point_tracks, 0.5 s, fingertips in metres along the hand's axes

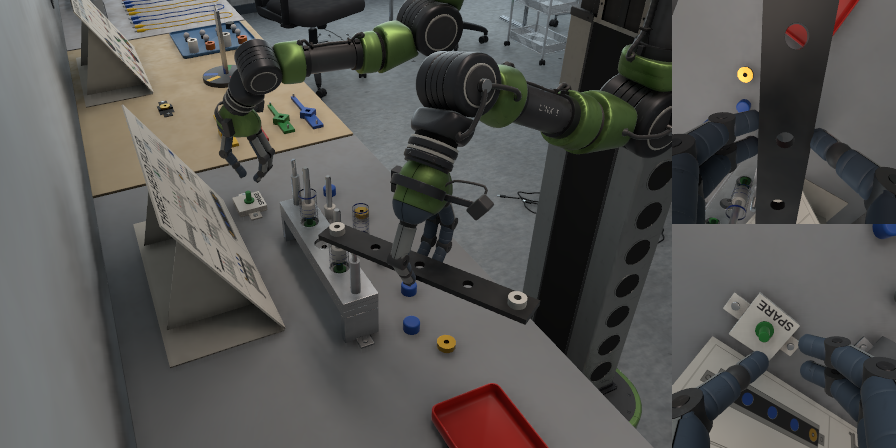R -174 -107 1267, 13 82 56, 92 11 -38, 23, tips 0 -21 145, 12 20 146, -12 20 146. L 110 52 810, 5 80 59, -61 49 -62, 35, tips 0 27 145, 12 -25 146, -12 -25 146. Base. Camera 1549, -5 -80 -59
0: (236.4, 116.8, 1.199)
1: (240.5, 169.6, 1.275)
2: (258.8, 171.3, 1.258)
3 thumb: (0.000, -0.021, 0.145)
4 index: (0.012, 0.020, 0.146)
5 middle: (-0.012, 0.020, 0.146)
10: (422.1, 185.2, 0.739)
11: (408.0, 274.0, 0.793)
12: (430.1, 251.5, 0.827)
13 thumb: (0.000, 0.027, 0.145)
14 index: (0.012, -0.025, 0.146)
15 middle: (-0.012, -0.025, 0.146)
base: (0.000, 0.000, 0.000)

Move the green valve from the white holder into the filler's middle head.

0: (230.5, 123.8, 1.211)
1: (234.1, 175.6, 1.287)
2: (252.3, 177.6, 1.271)
3 thumb: (0.000, -0.020, 0.145)
10: (422.6, 184.7, 0.739)
11: (411.4, 270.4, 0.797)
12: (427.6, 254.0, 0.822)
13 thumb: (0.000, 0.015, 0.141)
14 index: (0.012, -0.014, 0.142)
15 middle: (-0.012, -0.015, 0.144)
base: (0.000, 0.000, 0.001)
